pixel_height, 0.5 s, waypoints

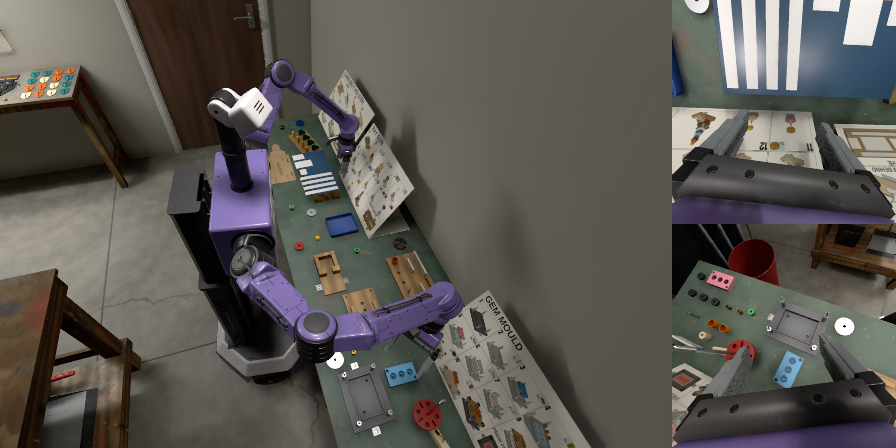R 224 957 306, -38 81 -45, -76 -1 65, 94. L 68 1051 1204, -10 100 -1, -16 0 99, 94. Base. Camera 1171, 3 78 63, 100 -4 0

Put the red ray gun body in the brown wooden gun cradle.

R432401095472462515500 L341162121500500500500 B500500500
